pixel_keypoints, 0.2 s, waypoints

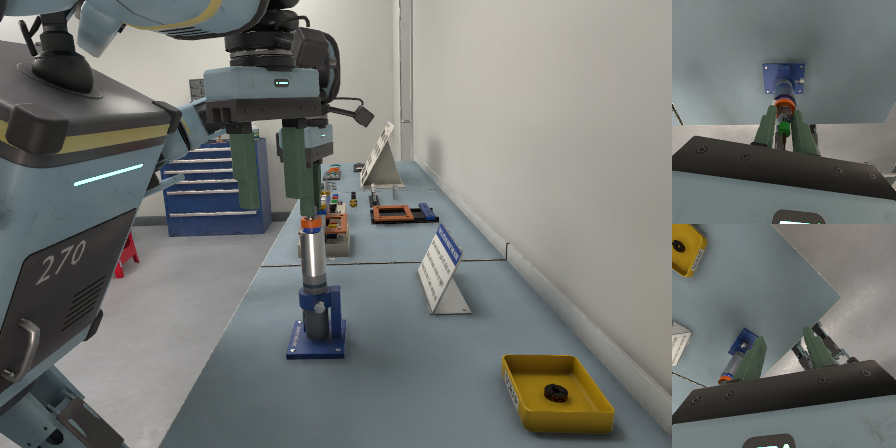R -65 -34 509, 4 97 23, -65 21 -73, 52. L -39 -28 757, 3 97 24, -28 24 -93, 22. Base. Camera 386, -4 -97 -25

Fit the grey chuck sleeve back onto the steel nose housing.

R427270500 L470343497 B500500500
